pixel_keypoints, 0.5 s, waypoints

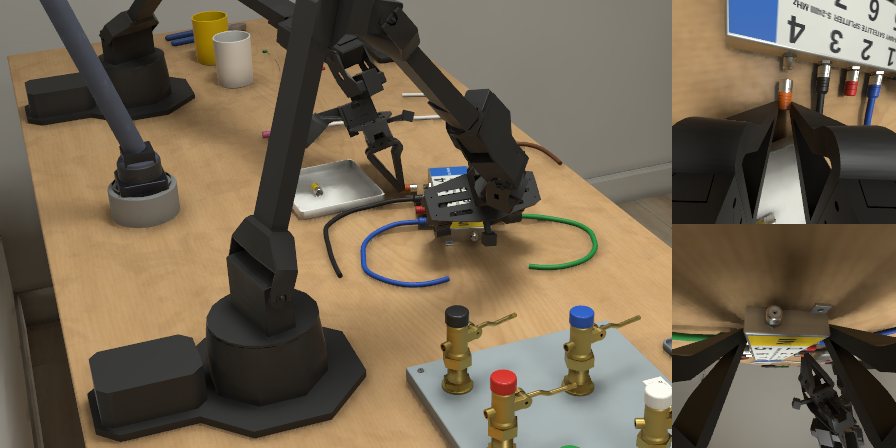R 173 -1 1523, -15 32 93, -96 18 -22, 66. L 89 -59 1645, 37 91 16, 2 17 -99, 10. Camera 731, -5 -88 -46

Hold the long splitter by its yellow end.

R649452500652489500597506500 L534326499564440501564437498
